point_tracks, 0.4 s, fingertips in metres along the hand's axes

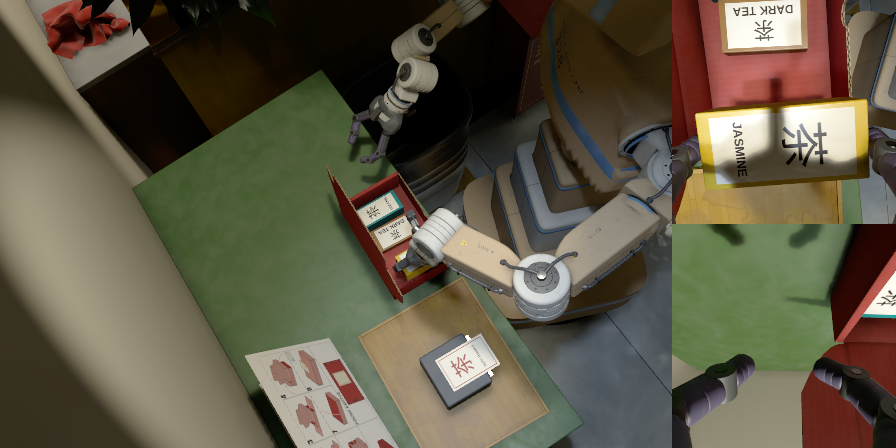R 53 -174 1714, -50 59 63, 48 80 -37, 40, tips 0 -28 146, 0 28 146. L 190 69 1620, 4 14 99, 89 -46 3, 104, tips 0 61 147, 0 -60 147. Base. Camera 2549, -14 -33 -93
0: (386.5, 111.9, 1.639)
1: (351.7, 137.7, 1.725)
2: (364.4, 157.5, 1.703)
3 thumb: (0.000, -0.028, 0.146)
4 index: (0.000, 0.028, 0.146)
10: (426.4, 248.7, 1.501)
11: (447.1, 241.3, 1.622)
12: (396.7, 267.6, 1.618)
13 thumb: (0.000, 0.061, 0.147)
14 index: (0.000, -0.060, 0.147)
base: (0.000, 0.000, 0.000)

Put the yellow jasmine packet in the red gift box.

0: (386.5, 111.3, 1.639)
1: (351.7, 137.1, 1.726)
2: (364.5, 157.0, 1.704)
4 index: (0.000, 0.028, 0.147)
10: (410.5, 229.4, 1.521)
11: (428.8, 225.0, 1.642)
12: (384.9, 247.8, 1.638)
13 thumb: (0.000, 0.053, 0.148)
14 index: (0.000, -0.047, 0.149)
